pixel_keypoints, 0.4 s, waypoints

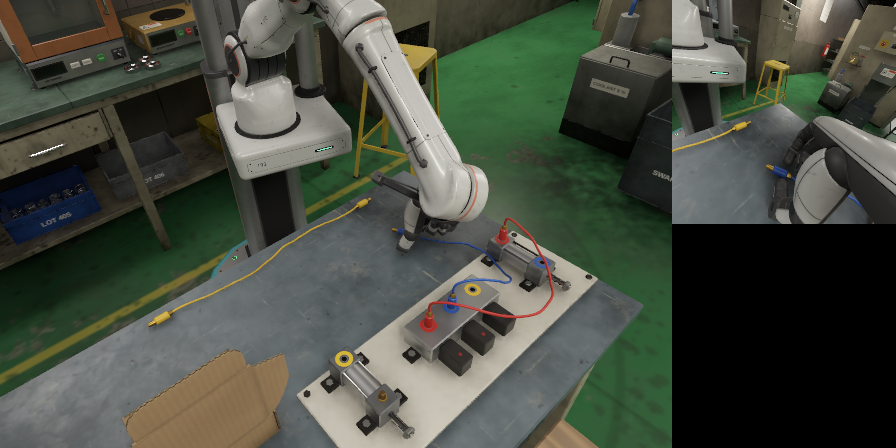R 151 26 964, -24 65 73, 42 -61 68, 12, tips 24 43 154, 25 90 156, 9 62 105, -14 57 93, -30 56 85. Base. Camera 1476, -6 -75 -65

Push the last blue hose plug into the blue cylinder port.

R592458500567522503571512497t500505500i501494500m500500500r500500500l500500500 B500500500
